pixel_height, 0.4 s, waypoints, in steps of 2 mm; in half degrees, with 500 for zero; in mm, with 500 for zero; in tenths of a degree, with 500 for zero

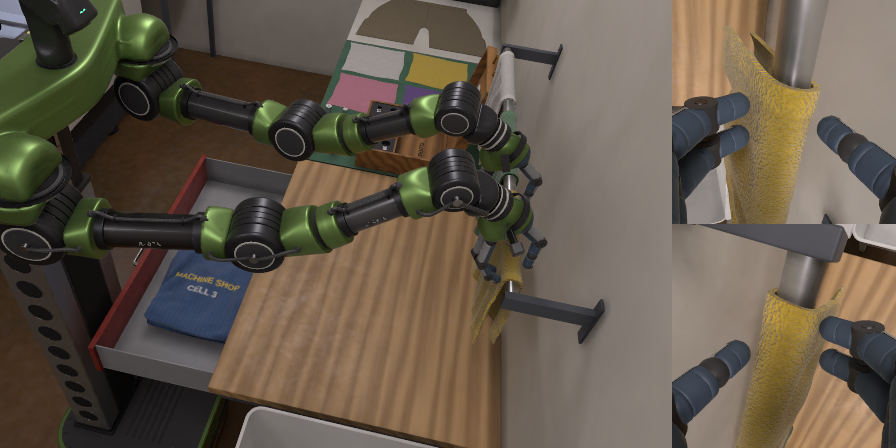R 376 751 659, 35 93 -8, -93 34 -15, 44, tips 0 -31 145, 12 31 147, -12 30 147. L 411 751 836, 35 93 -8, 93 -36 -13, 43, tips 0 30 146, 12 -30 147, -12 -30 147. Base. Camera 2128, 6 71 70, 100 -9 0

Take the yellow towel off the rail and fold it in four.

R510265688500500501485t500508500i500491500m500492500 L508198688500499500484t500491500i500508500m500508500 B500500500
